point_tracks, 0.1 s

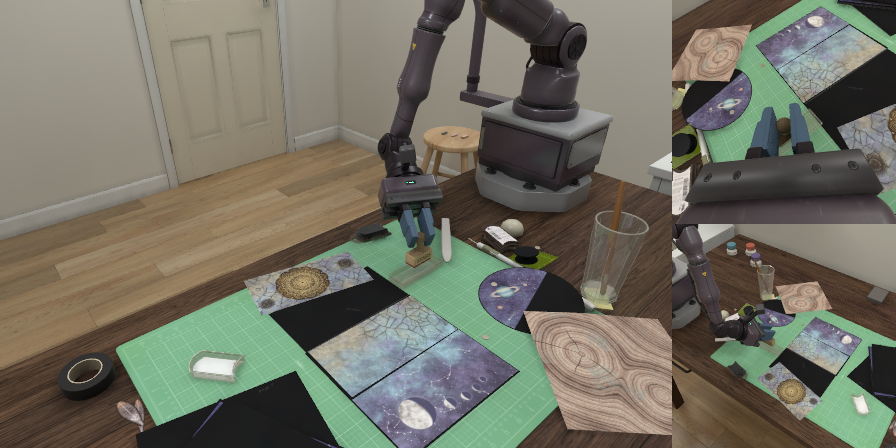R 137 19 781, 16 86 -48, -98 11 -14, 17. Camera 496, -2 -86 -51
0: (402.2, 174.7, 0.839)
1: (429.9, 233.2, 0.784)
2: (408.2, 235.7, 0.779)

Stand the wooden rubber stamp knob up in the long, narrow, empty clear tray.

0: (401.3, 176.9, 0.841)
1: (423.9, 236.0, 0.785)
2: (412.2, 237.3, 0.782)
